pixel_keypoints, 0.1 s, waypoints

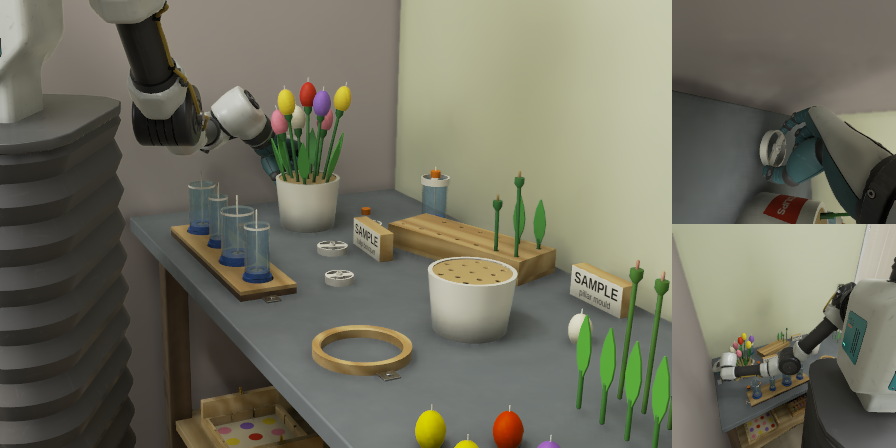R -79 -63 1922, 48 87 14, 23 -27 94, 34, tips 22 9 125, 22 79 126, 6 37 68, -10 34 64, -20 35 58. Base. Camera 523, 1 -96 -29

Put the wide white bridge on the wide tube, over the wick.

R431372500457455504462448497t499505500i500495499m500499501r500500500l501500500 B500501500
